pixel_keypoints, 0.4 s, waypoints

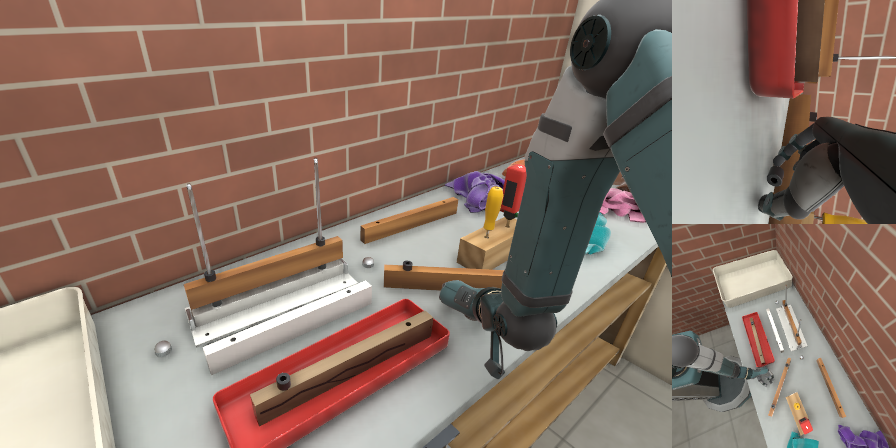R 267 164 749, 45 28 85, -75 -40 53, 26, tips 14 13 125, 22 65 127, 6 43 74. Base. Camera 527, -3 -88 -48

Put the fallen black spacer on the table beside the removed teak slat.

R615568488636598485617584484t502507500i499507501m500500500
